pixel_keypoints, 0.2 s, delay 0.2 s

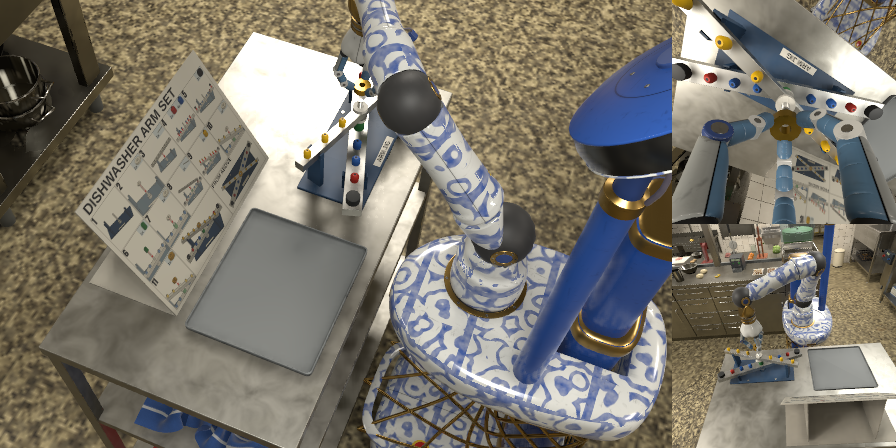R 52 -286 1610, -3 56 83, -37 76 -53, 27, tips 0 -21 146, 20 12 146, -18 11 146. Base. Camera 1360, 3 -56 -83

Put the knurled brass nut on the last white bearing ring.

R527237513526294509521310514t500519491i472485483m525487485 B500500500
